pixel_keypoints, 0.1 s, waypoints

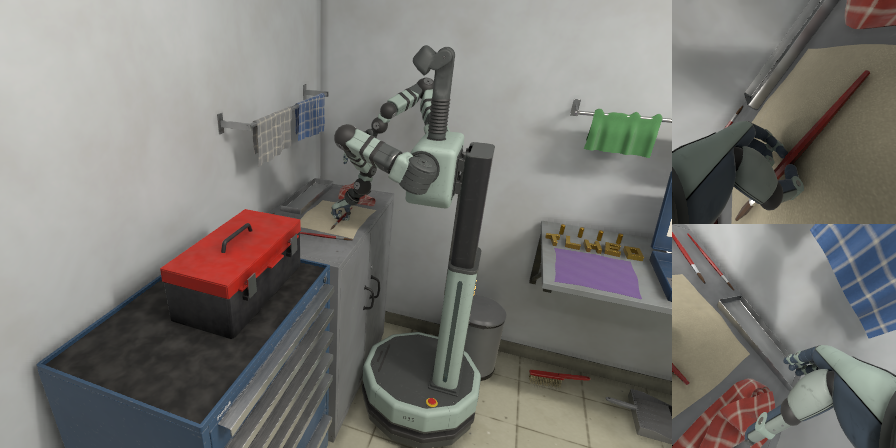R 88 -272 2034, -1 90 44, -94 -17 31, 81, tips 13 -10 103, 18 89 104, 3 90 105, -11 90 102. L 18 -14 1935, -1 90 44, 92 18 -34, 6, tips 15 -25 90, 15 -50 91, 5 -38 54, -9 -36 48. Base. Camera 1734, 2 -90 -44

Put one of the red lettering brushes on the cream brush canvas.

R519368500529410500508406500 L504454500507494499499492501t500505500i499494499m500500502r500501501 B500500500
